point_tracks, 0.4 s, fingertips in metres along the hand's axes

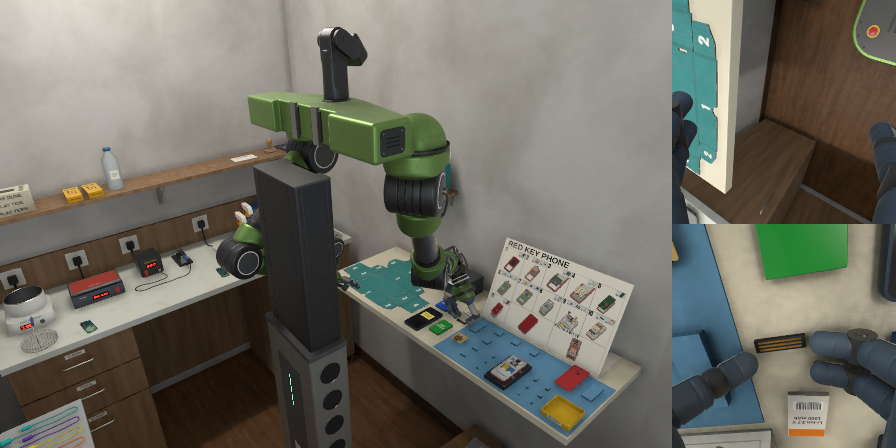R 459 349 1663, 8 92 38, -53 -28 80, 34, tips 0 -26 129, 12 25 131, -12 25 131. L 22 272 1639, 39 67 63, -63 69 -35, 126, tips 0 75 145, 12 -74 147, -12 -74 147. Base. Camera 1931, -6 -91 -41
0: (462.3, 290.5, 1.617)
1: (467.0, 322.5, 1.641)
2: (455.8, 315.8, 1.684)
3 thumb: (0.000, -0.026, 0.129)
4 index: (0.012, 0.025, 0.131)
5 middle: (-0.012, 0.025, 0.131)
10: (327.8, 279.1, 1.563)
11: (328.0, 314.5, 1.614)
12: (353.7, 283.9, 1.664)
13 thumb: (0.000, 0.075, 0.145)
14 index: (0.012, -0.074, 0.147)
15 middle: (-0.012, -0.074, 0.147)
base: (0.000, 0.000, 0.000)

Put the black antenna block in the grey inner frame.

0: (462.1, 291.2, 1.618)
1: (466.7, 323.2, 1.642)
2: (455.6, 316.5, 1.685)
3 thumb: (0.000, -0.025, 0.129)
10: (327.7, 279.1, 1.563)
11: (328.0, 314.5, 1.614)
12: (353.7, 283.8, 1.664)
